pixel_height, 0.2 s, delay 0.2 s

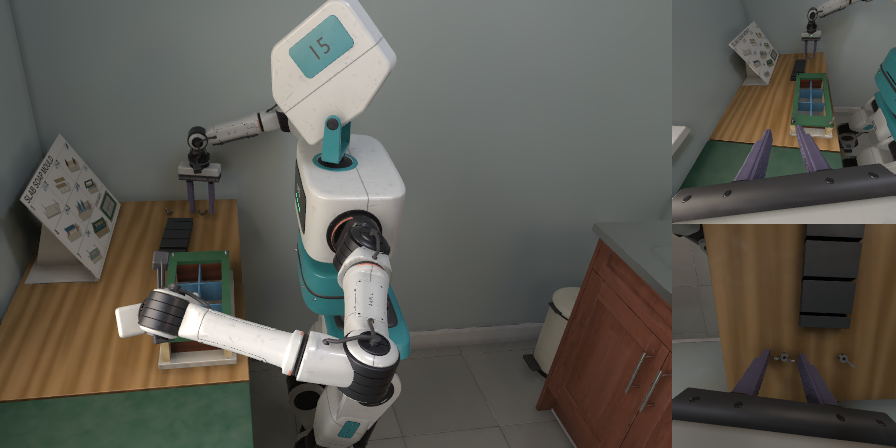R -379 984 1650, 0 100 0, -100 0 1, 52. L -286 718 807, -31 64 70, 91 0 41, 44. Base. Camera 1004, 4 52 85, 100 -7 0

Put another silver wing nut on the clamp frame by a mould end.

R201210016500500500460 L153315287 B500500500
